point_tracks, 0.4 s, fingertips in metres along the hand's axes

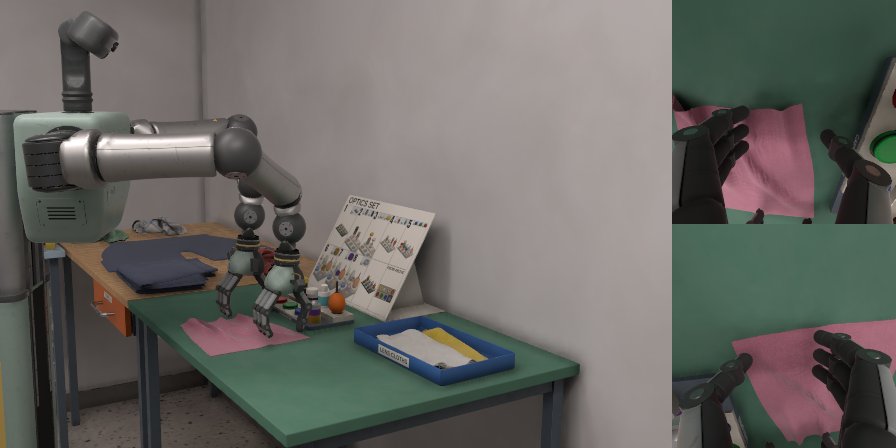R -124 238 1781, -8 99 13, -86 0 -51, 70, tips 0 -46 145, 23 42 146, 0 42 146, -23 41 146. L -231 209 1940, -7 99 13, 86 0 51, 83, tips 0 52 145, 23 -47 146, 0 -48 147, -23 -49 146. Base. Camera 566, 0 -99 -17
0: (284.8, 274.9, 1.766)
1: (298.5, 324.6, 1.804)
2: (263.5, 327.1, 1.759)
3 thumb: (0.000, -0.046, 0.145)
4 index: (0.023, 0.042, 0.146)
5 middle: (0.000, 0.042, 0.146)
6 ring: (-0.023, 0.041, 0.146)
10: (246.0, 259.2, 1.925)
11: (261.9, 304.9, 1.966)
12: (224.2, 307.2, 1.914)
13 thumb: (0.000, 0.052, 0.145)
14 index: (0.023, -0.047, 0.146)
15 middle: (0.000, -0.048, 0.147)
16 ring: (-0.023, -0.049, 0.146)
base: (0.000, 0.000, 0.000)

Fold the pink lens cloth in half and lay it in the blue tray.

0: (282.3, 275.2, 1.762)
1: (290.8, 325.3, 1.793)
2: (266.8, 327.1, 1.762)
3 thumb: (0.000, -0.034, 0.145)
4 index: (0.023, 0.023, 0.146)
5 middle: (0.000, 0.023, 0.146)
6 ring: (-0.023, 0.023, 0.146)
10: (245.7, 259.5, 1.924)
11: (255.9, 305.8, 1.957)
12: (228.5, 307.1, 1.919)
13 thumb: (0.000, 0.041, 0.145)
14 index: (0.023, -0.028, 0.146)
15 middle: (0.000, -0.030, 0.147)
16 ring: (-0.023, -0.031, 0.146)
